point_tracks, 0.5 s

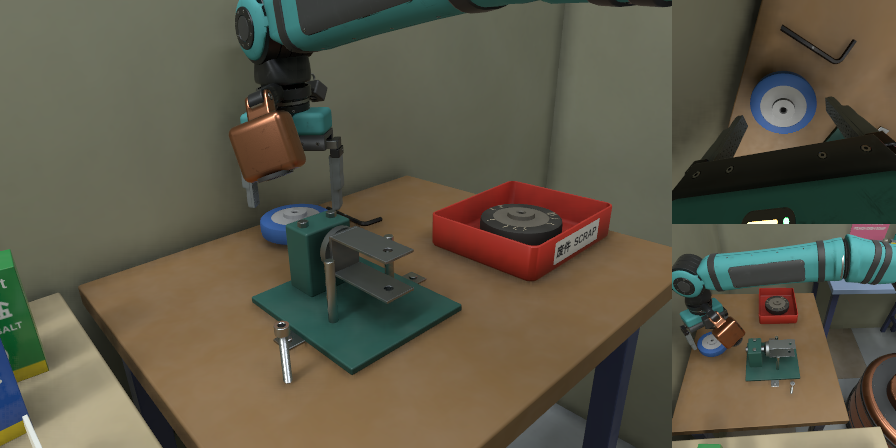R -57 -35 715, 6 92 38, 97 3 -23, 110. Camera 296, -6 -92 -39
0: (284.7, 110.1, 0.669)
1: (249.3, 196.6, 0.730)
2: (339.2, 198.5, 0.700)

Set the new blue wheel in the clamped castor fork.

0: (286.9, 135.8, 0.682)
1: (251.5, 218.5, 0.743)
2: (340.1, 221.4, 0.714)
